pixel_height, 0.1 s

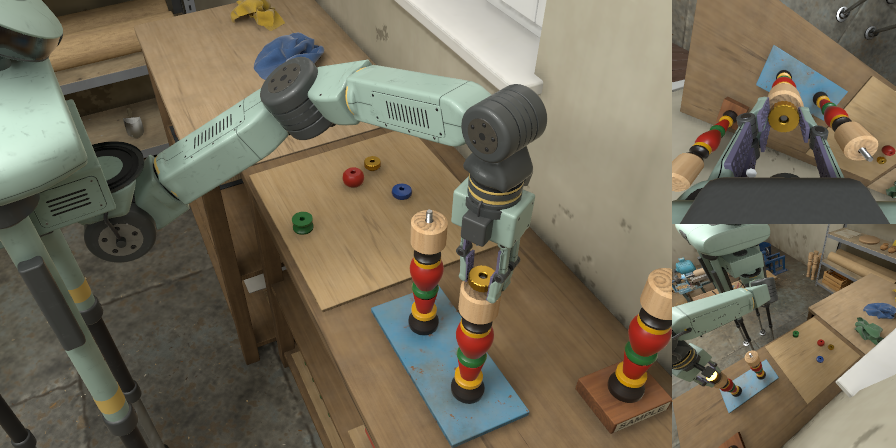R 160 662 596, 0 100 0, -78 0 63, 36. Base. Camera 953, -4 68 73, 100 6 0

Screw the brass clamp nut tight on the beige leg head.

R482275291500556500491 B500500500
